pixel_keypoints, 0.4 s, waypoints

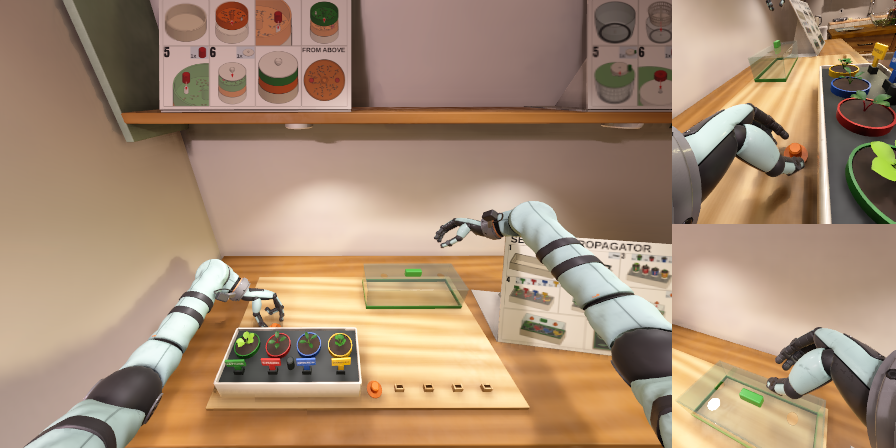R 303 48 644, -67 64 37, 0 -50 86, 22, tips 12 22 104, 18 56 105, 3 56 105. L -177 274 628, 34 94 -3, -83 28 -48, 20, tips 13 -16 105, 13 -62 106, 5 -37 62. Base. Camera 597, 0 -86 -51

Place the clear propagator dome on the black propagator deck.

R641483500608531494600517506t500499500i500500500 L424588501433653504443645497t500497500i500503500m500500500 B500500500
